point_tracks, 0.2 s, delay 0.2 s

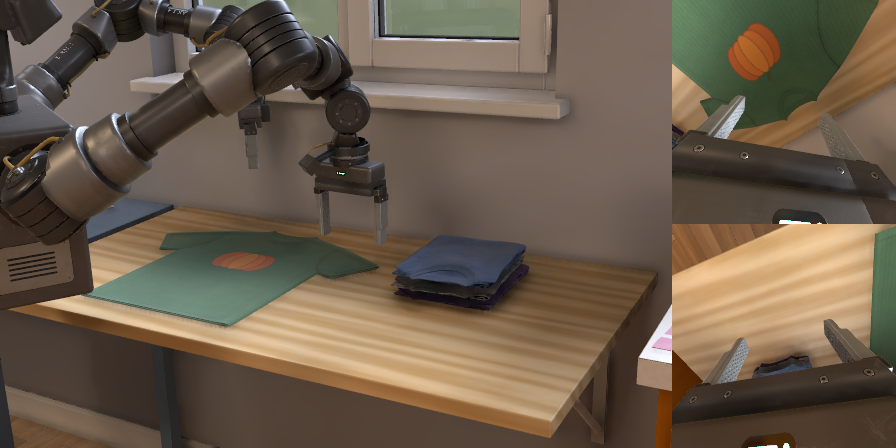R 27 14 1563, 4 95 29, -81 -14 57, 102. L -180 -144 2016, 4 95 30, -13 -29 95, 100. Base. Camera 662, -4 -95 -30
0: (348.2, 161.1, 1.528)
1: (381.9, 236.5, 1.529)
2: (321.6, 226.1, 1.598)
10: (247.0, 100.8, 1.980)
11: (249.7, 150.1, 2.073)
12: (252.4, 162.6, 1.959)
base: (0.000, 0.000, 0.000)

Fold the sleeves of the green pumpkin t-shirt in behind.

0: (335.5, 163.5, 1.538)
1: (371.2, 236.0, 1.553)
2: (305.7, 230.2, 1.595)
10: (252.8, 109.0, 1.980)
11: (259.5, 158.0, 2.071)
12: (253.1, 171.0, 1.961)
base: (0.000, 0.000, -0.001)
